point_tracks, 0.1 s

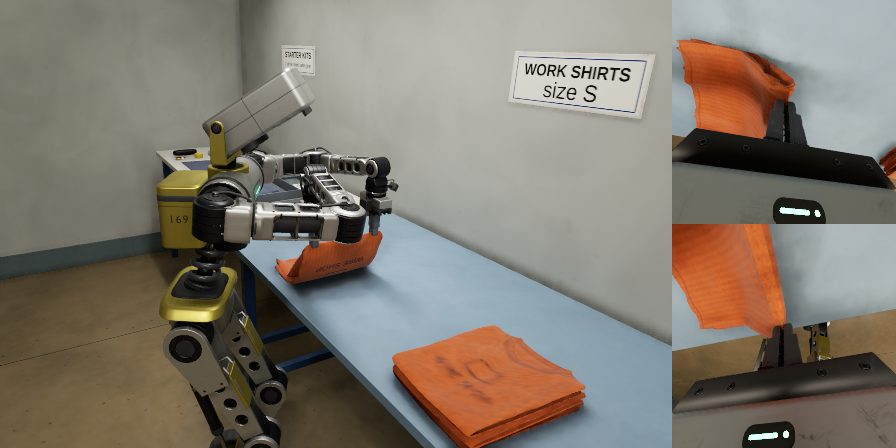R -66 57 1458, -3 93 37, 51 33 -79, 3. L 120 22 1562, -3 93 37, 51 33 -79, 4. Base. Camera 724, 2 -94 -34
0: (313.6, 204.0, 1.413)
1: (311.1, 240.6, 1.467)
2: (314.8, 243.4, 1.448)
10: (375.0, 194.2, 1.518)
11: (374.7, 231.3, 1.553)
12: (370.4, 228.7, 1.572)
base: (0.000, 0.000, 0.000)

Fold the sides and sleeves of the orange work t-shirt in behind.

0: (315.0, 197.8, 1.405)
1: (312.9, 235.4, 1.455)
2: (316.2, 237.6, 1.439)
10: (376.1, 188.1, 1.511)
11: (375.9, 225.5, 1.545)
12: (372.3, 223.5, 1.561)
